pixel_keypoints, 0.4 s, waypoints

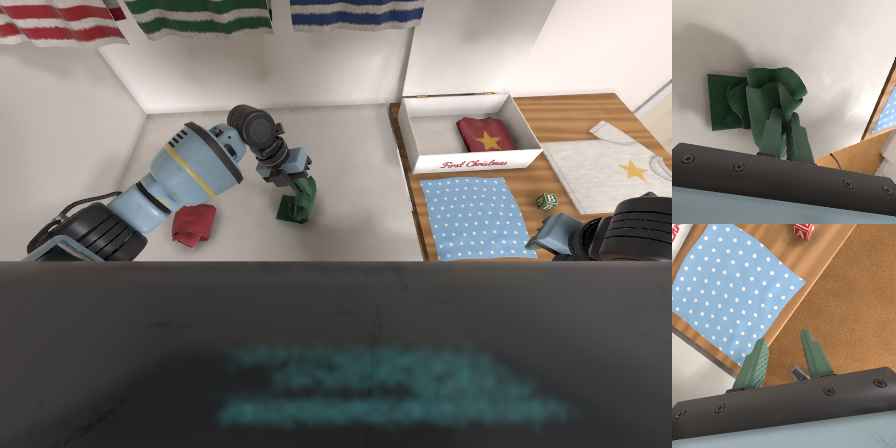R 392 52 483, 22 18 96, 79 54 -28, 40. L -79 -83 652, 39 49 78, 90 -4 -42, 8. Base. Head 0 62. Camera 728, 0 -47 -88

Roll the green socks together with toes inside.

R754530500692527500724554500 L427406525468448498462450499 B500500500
